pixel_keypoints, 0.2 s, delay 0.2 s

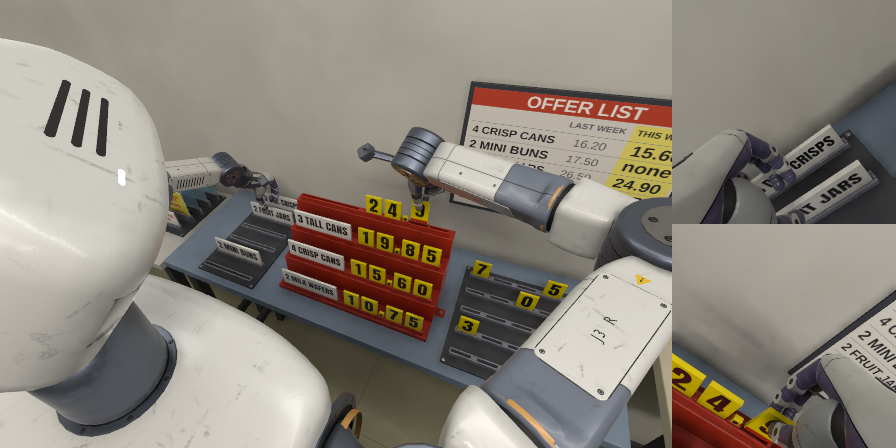R 185 -47 768, 10 70 71, 44 -67 60, 2, tips 15 39 125, 24 56 126, 7 56 125, -10 41 59, -21 40 54. L -213 -70 1117, 9 71 70, -44 66 -61, 26, tips 15 -26 124, 23 -67 126, 7 -67 125, -10 -40 66, -21 -39 59. Base. Camera 1571, -8 -73 -67

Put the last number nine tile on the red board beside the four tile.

R587405504581475508583468503t501507498i499496499m499497498r500500500l501500500 L424420499428474497438458502t500500500i500500500m500499500r500500500l500500500 B500500500
